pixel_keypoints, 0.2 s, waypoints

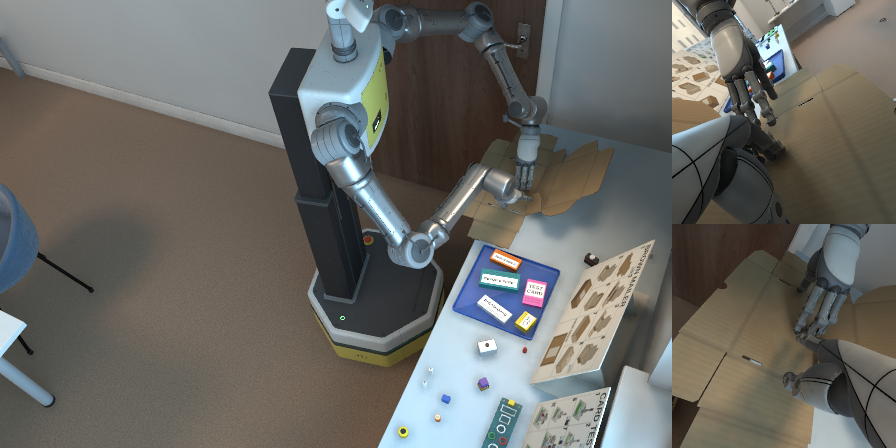R 538 -27 2149, -2 75 67, 66 -49 57, 59, tips 26 88 116, 37 158 101, 6 169 105, -24 160 101. L 638 -171 2268, 15 63 76, 24 -77 59, 104, tips 8 13 131, 25 -111 135, 7 -112 135, -11 -113 132. Base. Camera 2587, -15 -59 -79

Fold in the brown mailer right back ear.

R664443495651494496663479494t500500501i500500500m500500500r499500499 L685390503684406503682446504t500501500i500498500m498497501r500500500 B500500500
